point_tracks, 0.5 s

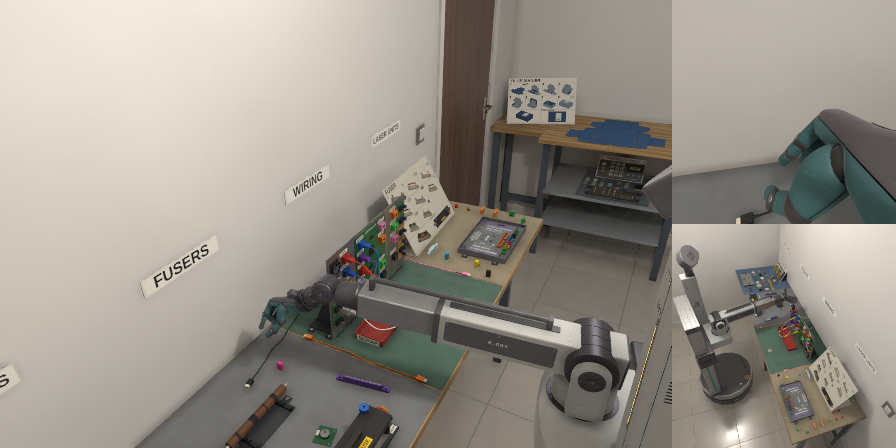R -203 302 1485, -52 85 3, -56 -37 74, 11, tips 15 26 122, 15 69 123, 6 36 87, -8 32 78, -18 32 70. Base. Camera 1964, -6 -88 -47
0: (286.3, 292.5, 1.482)
1: (267.1, 330.7, 1.474)
2: (262.1, 325.1, 1.497)
3: (0.015, 0.026, 0.122)
4: (0.015, 0.069, 0.123)
5: (0.006, 0.036, 0.087)
6: (-0.008, 0.032, 0.078)
7: (-0.018, 0.032, 0.070)
base: (0.000, 0.000, 0.000)

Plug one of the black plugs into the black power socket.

0: (279.2, 314.3, 1.507)
1: (265.1, 354.3, 1.495)
2: (258.6, 349.2, 1.516)
3: (0.015, 0.025, 0.122)
5: (0.006, 0.036, 0.086)
6: (-0.008, 0.031, 0.077)
7: (-0.018, 0.033, 0.071)
